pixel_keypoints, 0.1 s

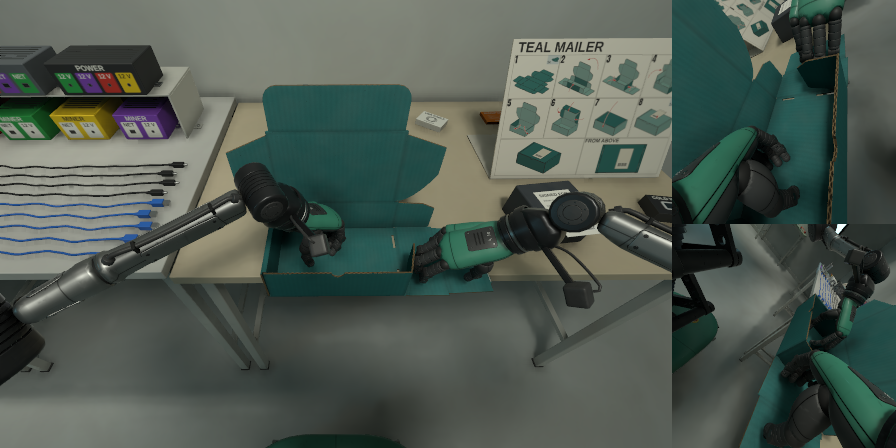R 199 93 539, -1 51 86, -100 -2 0, 66, tips 15 6 124, 21 87 126, 5 87 125, -12 88 122, -27 89 109. L -29 59 577, -9 70 71, -75 42 -51, 35, tips 15 -22 124, 21 -71 126, 4 -72 125, -13 -73 121, -28 -74 109. Base. Head 0 42. Camera 1280, 0 -64 -76

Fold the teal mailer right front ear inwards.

R607515529609562522563564518t500500500i500500499m500500500r500500500l499502500 L488485519472561514492544510t500500500i500502500m500501500r500500500l500500500 B500500500 E501500
